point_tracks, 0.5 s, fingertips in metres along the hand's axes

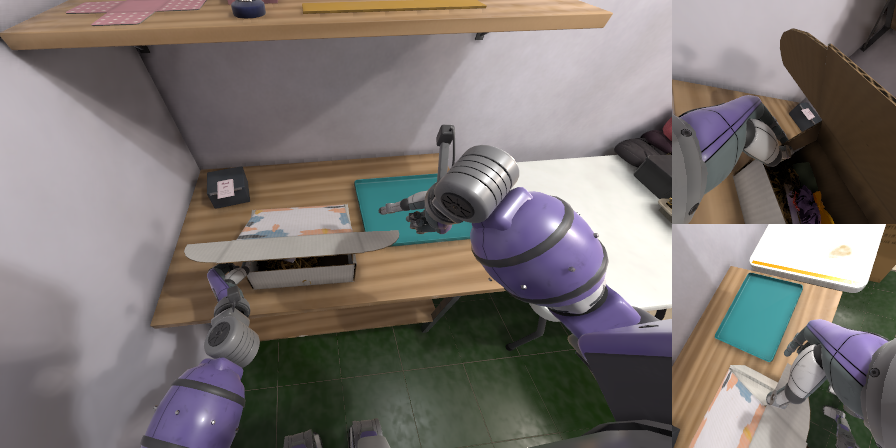R 128 -19 523, -61 12 78, 79 17 59, 44, tips 15 6 124, 15 87 126, 6 44 74, -10 40 66. L -219 78 627, 30 -51 80, 95 14 -27, 0, tips 16 -40 123, 17 -54 124, 7 -45 63, -10 -43 56. Base. Head -9 52. Camera 1424, 0 -62 -78
0: (456.8, 202.7, 0.429)
1: (387.9, 210.3, 0.504)
2: (408.4, 216.5, 0.542)
3 thumb: (0.015, 0.006, 0.124)
4 index: (0.015, 0.087, 0.126)
5 middle: (0.006, 0.044, 0.074)
6 ring: (-0.010, 0.040, 0.066)
10: (209.7, 291.5, 0.530)
11: (247.6, 256.3, 0.624)
12: (240.5, 254.8, 0.629)
13 thumb: (0.016, -0.040, 0.123)
14 index: (0.017, -0.054, 0.124)
15 middle: (0.007, -0.045, 0.063)
16 ring: (-0.010, -0.043, 0.056)
base: (0.000, 0.000, 0.000)
head: (-0.151, 0.901)

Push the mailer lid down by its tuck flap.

0: (397.3, 199.7, 0.435)
1: (335.9, 213.7, 0.502)
2: (359.1, 223.6, 0.539)
5 middle: (0.006, 0.044, 0.073)
10: (209.5, 291.5, 0.530)
11: (247.6, 256.4, 0.624)
12: (240.5, 254.9, 0.630)
13 thumb: (0.018, -0.048, 0.120)
14 index: (0.018, -0.049, 0.122)
head: (-0.149, 0.901)
